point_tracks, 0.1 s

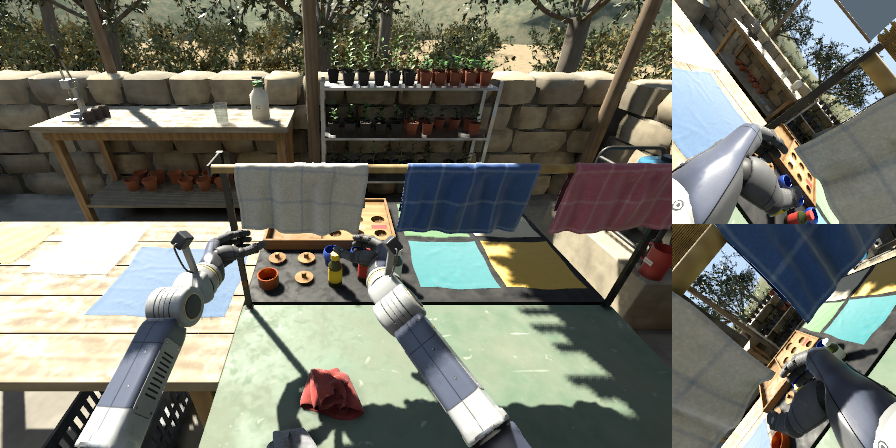R 29 48 759, -74 -25 62, 67 -28 69, 50, tips 15 14 124, 21 80 125, 4 80 126, -13 80 121, -28 82 109. L -189 37 750, 74 -26 62, 67 28 -69, 50, tips 15 -14 124, 21 -79 125, 4 -80 125, -13 -80 122, -28 -82 109. Base. Head 0 32. Camera 1523, 0 -85 -53
0: (392.2, 260.8, 0.685)
1: (337.4, 249.2, 0.735)
2: (357.2, 239.2, 0.784)
3: (0.015, 0.014, 0.124)
4: (0.021, 0.080, 0.125)
5: (0.004, 0.080, 0.126)
6: (-0.013, 0.080, 0.121)
7: (-0.028, 0.082, 0.109)
10: (198.6, 256.7, 0.676)
11: (259.5, 244.5, 0.726)
12: (244.0, 234.8, 0.774)
13: (0.015, -0.014, 0.124)
14: (0.021, -0.079, 0.125)
15: (0.004, -0.080, 0.125)
16: (-0.013, -0.080, 0.122)
17: (-0.028, -0.082, 0.109)
base: (0.000, 0.000, 0.000)
head: (0.000, 0.561)

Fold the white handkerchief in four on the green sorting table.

0: (392.8, 258.7, 0.681)
1: (337.6, 247.2, 0.731)
2: (357.5, 237.2, 0.780)
7: (-0.028, 0.081, 0.109)
10: (198.1, 254.6, 0.672)
11: (259.3, 242.5, 0.722)
12: (243.8, 232.8, 0.770)
16: (-0.013, -0.079, 0.122)
17: (-0.027, -0.082, 0.109)
head: (0.000, 0.563)
